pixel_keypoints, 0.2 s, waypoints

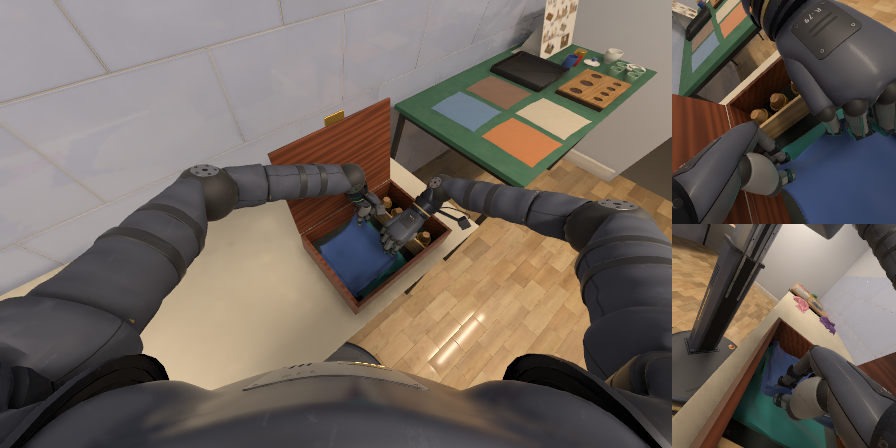R 168 82 706, -19 65 73, -77 37 -52, 0, tips 14 37 125, 20 51 126, 5 52 126, -12 48 122, -28 49 109. L 85 -9 765, -20 65 73, -77 35 -53, 0, tips 15 -36 125, 21 -50 126, 4 -48 125, -13 -47 121, -28 -49 109. Base. Head 0 57. Camera 708, 0 -54 -84

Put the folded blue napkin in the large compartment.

R574500513558536510554541510t505531486i499483493m500490495r500499500l500501500 L539452511525495509529492509t503469486i499519491m501507496r500500500l500499500 B500500500
